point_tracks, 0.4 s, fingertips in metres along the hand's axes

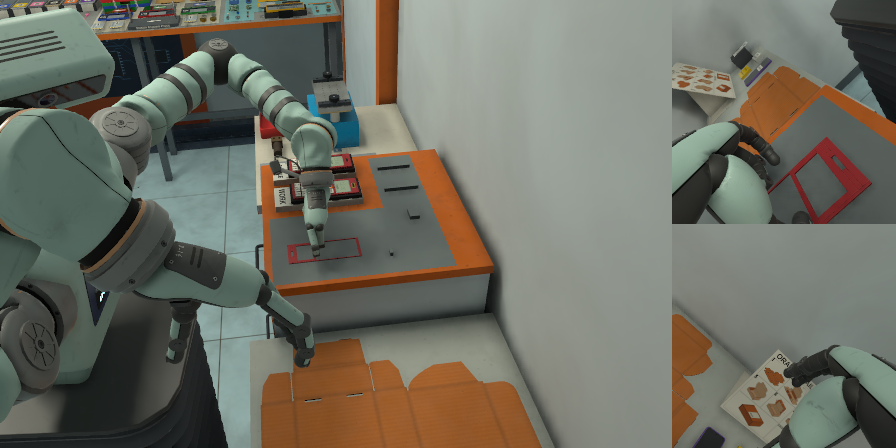R -77 99 471, 4 80 60, 100 -5 0, 81, tips 13 -10 103, 18 89 104, 3 90 105. L -43 43 1160, -1 80 60, -14 -59 79, 32, tips 13 -9 92, 13 -70 93, 6 -37 62. Base. Camera 1666, -4 -80 -60
0: (211.4, 226.6, 0.400)
1: (173.0, 351.5, 0.472)
2: (300.8, 345.1, 0.471)
3 thumb: (0.013, -0.010, 0.103)
4 index: (0.018, 0.089, 0.104)
5 middle: (0.003, 0.090, 0.105)
10: (312.2, 193.5, 1.088)
11: (311.3, 236.9, 1.181)
12: (314.2, 253.6, 1.139)
13 thumb: (0.013, -0.009, 0.092)
14 index: (0.013, -0.070, 0.093)
15 middle: (0.006, -0.037, 0.062)
base: (0.000, 0.000, 0.000)

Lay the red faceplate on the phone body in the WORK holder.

0: (211.7, 226.7, 0.400)
1: (173.2, 351.6, 0.472)
2: (300.9, 345.3, 0.471)
10: (312.0, 199.3, 1.098)
11: (311.0, 241.1, 1.192)
12: (313.9, 259.5, 1.147)
13 thumb: (0.013, -0.005, 0.095)
14 index: (0.013, -0.074, 0.095)
